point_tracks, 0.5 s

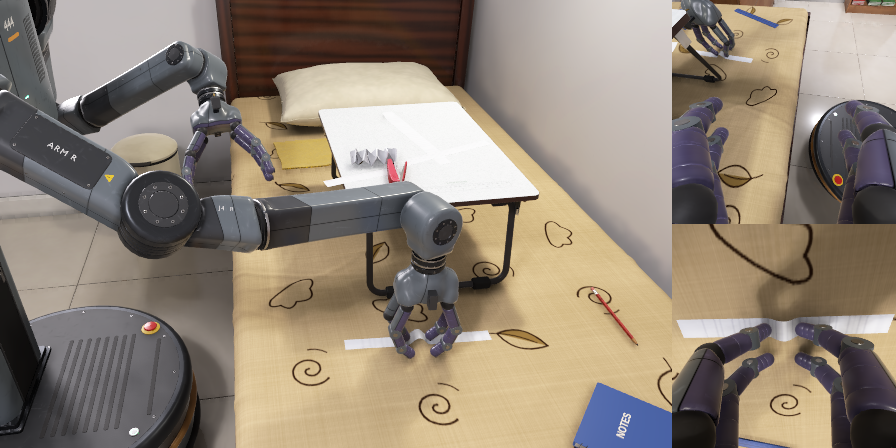R 159 222 1107, 0 85 53, 100 -5 7, 29, tips 22 -24 176, 22 24 176, -22 24 176, -22 -24 176. L -231 -99 1265, 25 94 -24, -95 20 -23, 151, tips 22 88 176, 22 -88 176, -22 -88 176, -22 88 176. Camera 1321, 0 -84 -54
0: (424.4, 290.3, 1.044)
1: (406.8, 341.2, 1.105)
2: (432.2, 339.6, 1.109)
3: (0.022, -0.024, 0.176)
4: (0.022, 0.024, 0.176)
5: (-0.022, 0.024, 0.176)
6: (-0.022, -0.024, 0.176)
10: (216.8, 127.0, 1.294)
11: (187.9, 184.1, 1.246)
12: (267.0, 169.9, 1.284)
13: (0.022, 0.088, 0.176)
14: (0.022, -0.088, 0.176)
15: (-0.022, -0.088, 0.176)
16: (-0.022, 0.088, 0.176)

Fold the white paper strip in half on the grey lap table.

0: (424.4, 290.6, 1.044)
1: (414.4, 341.1, 1.107)
2: (424.8, 340.5, 1.108)
3: (0.022, 0.001, 0.167)
4: (0.022, -0.010, 0.163)
5: (-0.022, -0.009, 0.163)
6: (-0.022, 0.009, 0.163)
10: (216.9, 127.1, 1.294)
11: (187.9, 184.1, 1.246)
12: (267.0, 170.0, 1.284)
